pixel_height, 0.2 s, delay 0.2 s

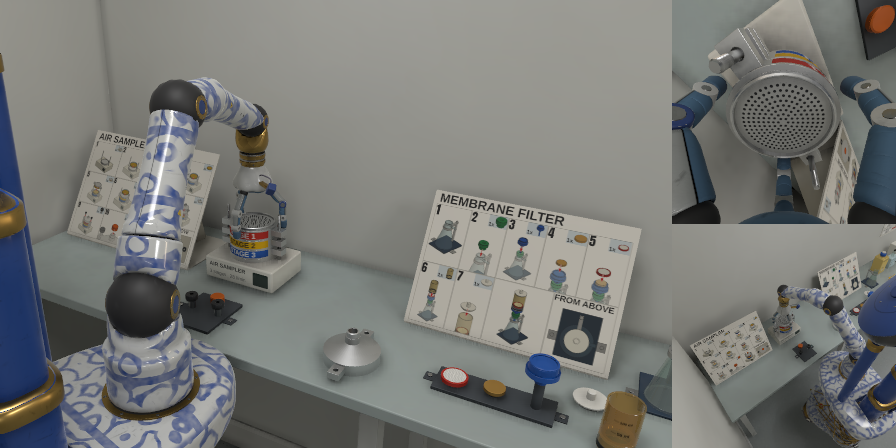R -176 584 1359, 0 100 1, -100 0 -7, 123, tips 0 -70 147, 60 34 147, -60 35 147. Base. Camera 724, 2 39 92, 100 -4 0

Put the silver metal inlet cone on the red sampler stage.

R256204189499504499504t500498500i502501500m499501500 B500500500
